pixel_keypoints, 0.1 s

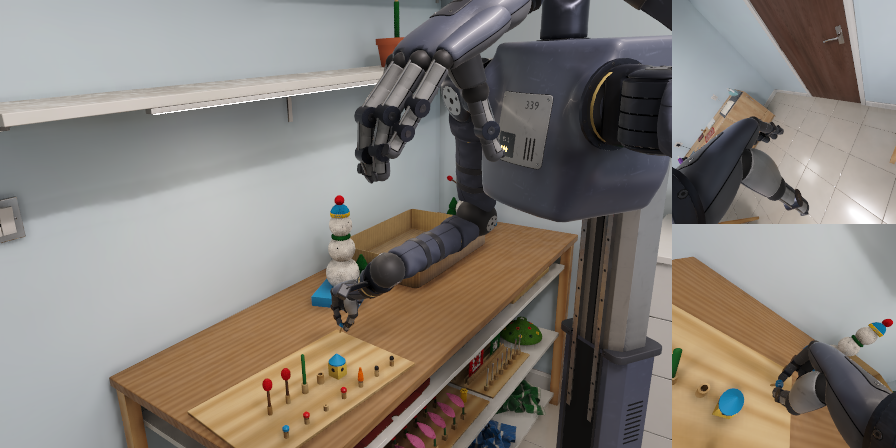R 17 232 1289, -6 89 45, -63 -39 67, 2, tips 16 34 124, 16 59 125, 6 45 63, -10 43 56, -22 42 51. L 83 -58 467, 5 95 31, 95 -14 29, 96, tips 15 12 123, 21 -106 124, 4 -106 125, -13 -107 122, -28 -104 102. Camera 1489, -5 -95 -30

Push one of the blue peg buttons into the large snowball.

R519560537512627535509621532t501508498i501493498m500500500r500500500l501499501 L597170500654386500533407500
